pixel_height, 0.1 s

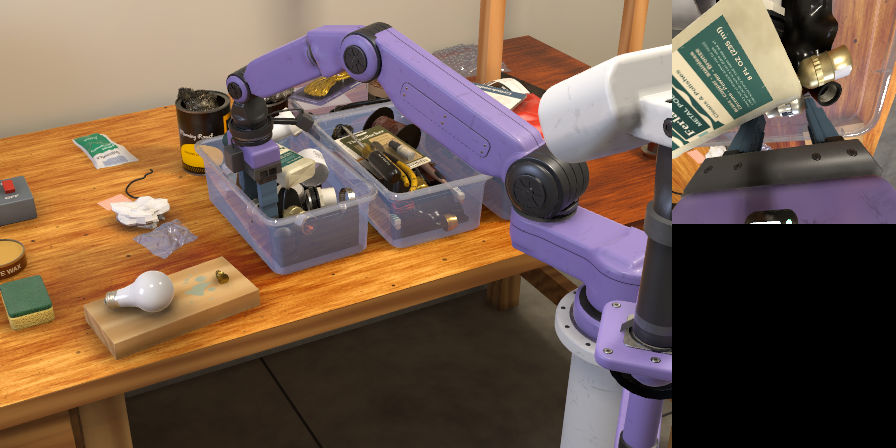R -142 780 1421, 3 100 8, 50 6 -86, 57. Camera 876, -1 50 86, 100 2 0

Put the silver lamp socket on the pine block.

R259201097500500500492
